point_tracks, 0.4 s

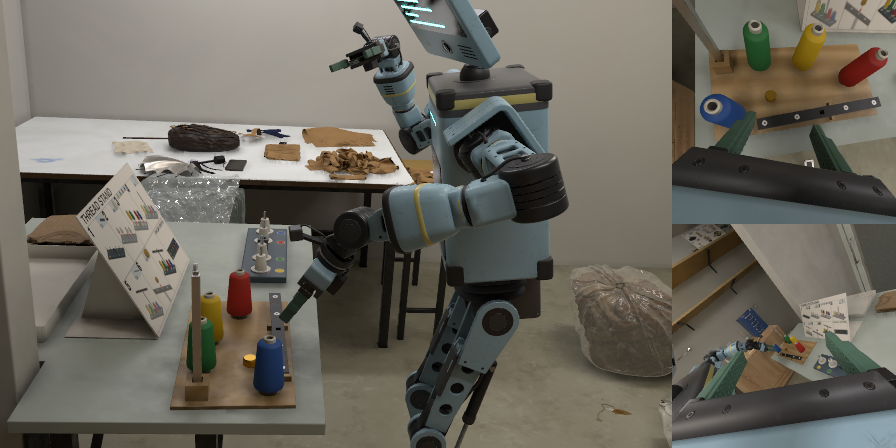R 39 -454 1947, -53 38 -76, -77 18 62, 110. L -80 155 1325, -57 71 41, 25 -32 91, 76. Base. Camera 724, 5 -94 -33
0: (370.1, 52.0, 2.039)
1: (367.5, 52.6, 1.907)
2: (331.3, 67.5, 1.988)
10: (328.8, 261.0, 1.276)
11: (300.3, 294.3, 1.368)
12: (284.8, 315.7, 1.281)
base: (0.000, 0.000, 0.000)

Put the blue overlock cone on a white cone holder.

0: (370.1, 51.9, 2.038)
1: (367.5, 52.5, 1.907)
2: (331.3, 67.5, 1.987)
10: (345.0, 282.4, 1.197)
11: (304.9, 312.6, 1.284)
12: (293.4, 337.5, 1.195)
